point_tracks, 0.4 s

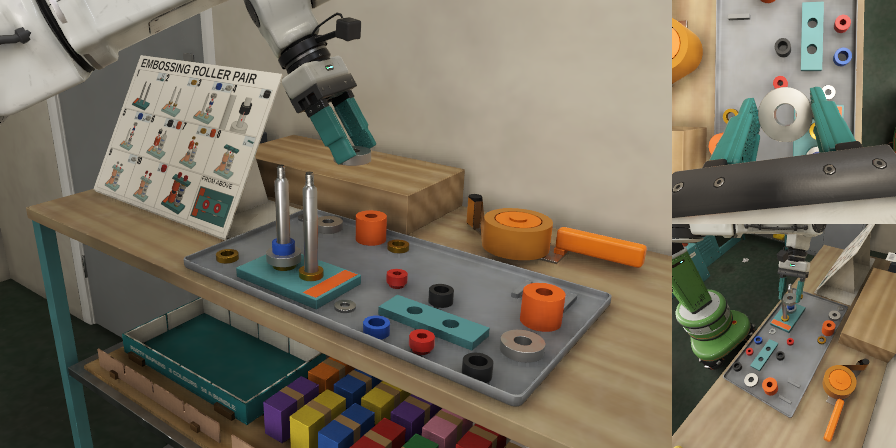R 24 -105 878, 48 88 6, -49 33 -81, 51. Camera 432, 0 -93 -37
0: (310.6, 67.7, 0.871)
1: (364.7, 140.4, 0.907)
2: (340.4, 152.2, 0.850)

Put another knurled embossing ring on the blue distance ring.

0: (246.1, 59.3, 0.882)
1: (299.9, 132.4, 0.913)
2: (276.1, 141.7, 0.865)
